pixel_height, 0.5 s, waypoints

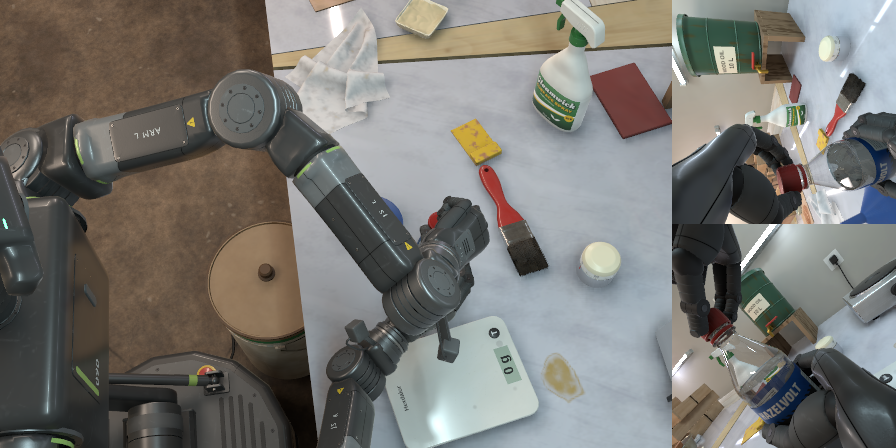R 78 1119 515, 13 9 99, 98 -17 -12, 51, tips 17 18 124, 21 85 125, 4 83 125, -12 82 122, -28 82 109. L 81 990 508, -31 66 68, -91 -1 -41, 26, tips 16 -27 123, 23 -68 125, 6 -66 126, -10 -43 56, -22 -42 51. Camera 1231, -6 89 46, 100 7 0

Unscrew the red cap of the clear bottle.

R433257112500500500485t503557470i499466493m501482495r501489499l502499500 L439223242501500499508t500504500i499495500m500496501r500500500l500500500
